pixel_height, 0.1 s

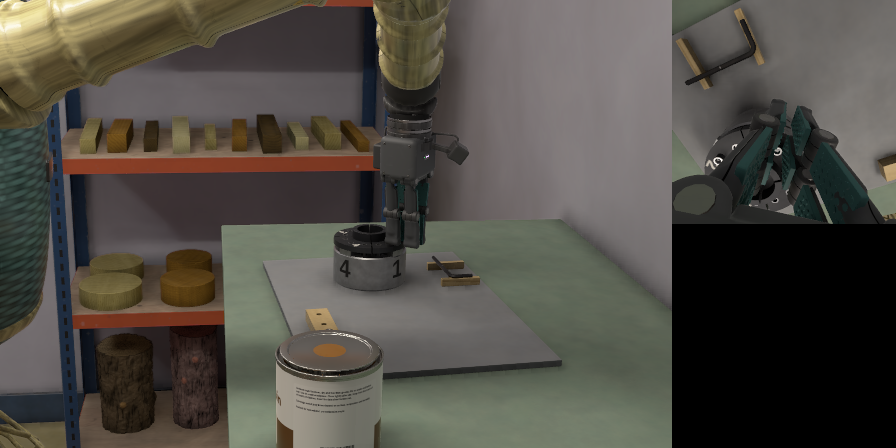R 109 420 1372, 0 100 0, -47 0 -88, 9. Base. Camera 517, 0 29 96, 100 -2 0

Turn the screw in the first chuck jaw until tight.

R400233096500551500497 B500500500
